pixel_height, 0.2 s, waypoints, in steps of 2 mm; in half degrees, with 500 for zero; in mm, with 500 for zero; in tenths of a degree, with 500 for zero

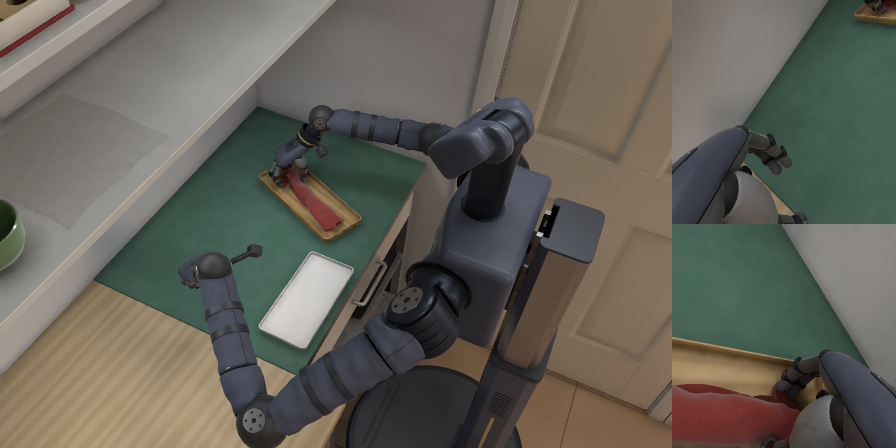R -106 1284 1322, 6 100 2, -98 6 -19, 49, tips 15 14 125, 23 79 125, 6 78 125, -10 40 66, -21 39 59. L -268 1185 858, 0 100 0, 55 0 -83, 48, tips 15 -15 125, 23 -78 126, 6 -78 125, -10 -40 66, -22 -39 60. Base. Camera 2105, 1 74 67, 100 -2 0

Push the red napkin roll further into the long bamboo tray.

R289179410500500499494t500503500i500495500m500496500r500500500l500500500 L209288460500500500499t500500500i500500500r500500499l500500500 B500500500
